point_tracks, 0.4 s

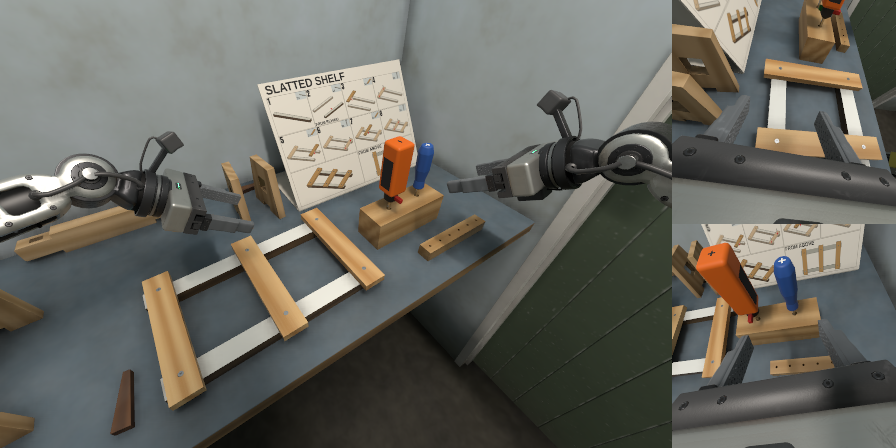R 239 -83 499, -51 -1 86, 79 -42 46, 80. L -176 -22 509, 72 16 68, 48 59 -65, 79. Base. Camera 457, 0 -74 -68
0: (547.6, 165.4, 0.396)
1: (452.7, 186.5, 0.476)
2: (484.5, 167.4, 0.522)
10: (163.0, 196.1, 0.428)
11: (245.4, 227.2, 0.477)
12: (231.4, 196.2, 0.542)
base: (0.000, 0.000, 0.000)

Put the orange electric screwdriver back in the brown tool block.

0: (548.5, 165.8, 0.397)
1: (453.6, 187.1, 0.477)
2: (485.0, 167.7, 0.523)
10: (163.0, 196.0, 0.428)
11: (245.4, 227.2, 0.477)
12: (231.4, 196.2, 0.542)
